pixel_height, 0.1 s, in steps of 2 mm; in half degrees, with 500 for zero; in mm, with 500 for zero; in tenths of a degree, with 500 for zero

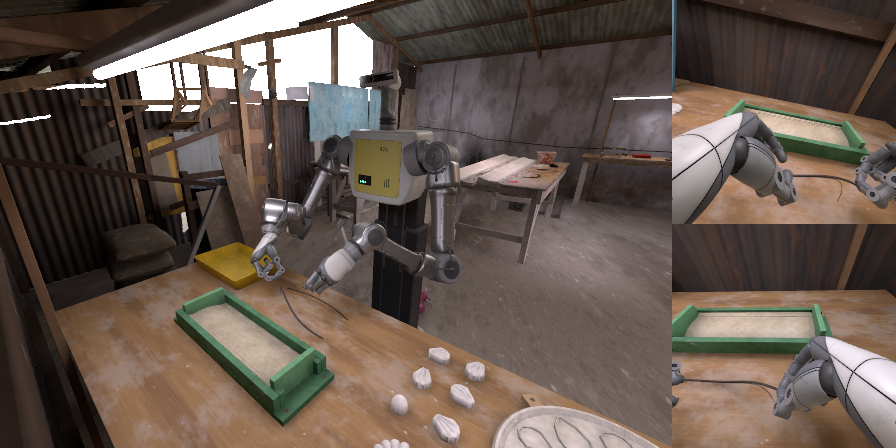R -194 483 855, 47 83 -30, -79 26 -55, 0, tips 19 46 123, 20 57 124, 7 48 68, -11 46 60. L -83 456 773, -67 71 24, 34 0 94, 4, tips 17 -36 122, 19 -65 124, 7 -47 81, -11 -43 71. Base. Camera 1382, 0 33 94, 100 0 0

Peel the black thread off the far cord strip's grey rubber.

R275277449t504530481i506473479m500500500r500500500 L307283463500500500501t500500500i500500500m500500500r500501500 B500500500
